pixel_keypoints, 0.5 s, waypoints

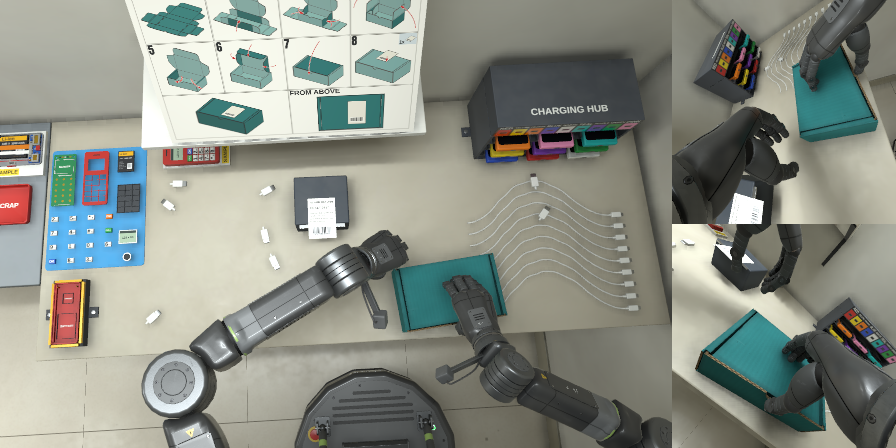R 250 173 1080, -4 5 100, -22 -97 4, 74, tips 15 0 124, 21 93 126, 4 84 125, -13 93 122, -28 95 107. L 95 88 1050, -6 24 97, -86 47 -17, 41, tips 15 -18 125, 21 -75 125, 4 -75 125, -13 -76 122, -27 -78 109. Base. Camera 1984, 0 -22 -98

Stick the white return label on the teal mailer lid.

R635627486623653486612583488t500500500i500500500m500510501r500500500l500500500 L526561492512586495533560492t500500500i500500500m500500500r500500500l500500500 B500500500
